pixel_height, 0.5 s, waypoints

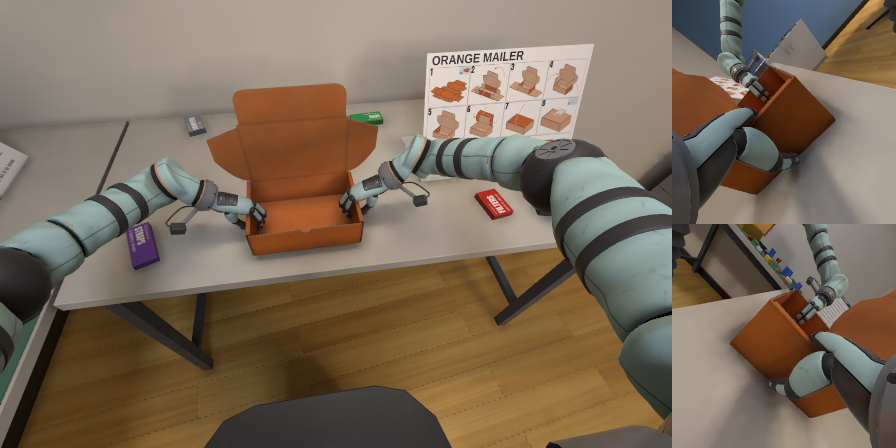R 50 570 456, -21 98 -3, -97 -21 -14, 10, tips 13 28 104, 17 50 105, 3 51 104. L -184 571 417, 20 98 3, -97 20 -15, 10, tips 12 -29 105, 17 -51 105, 3 -51 106. Base. Head -8 49. Camera 588, 1 80 60, 100 -1 0

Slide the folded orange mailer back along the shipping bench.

R353213017500500500526t500488501i501514500m500513501 L252226016500500500527t500514500i500486500m500487499 B500500500
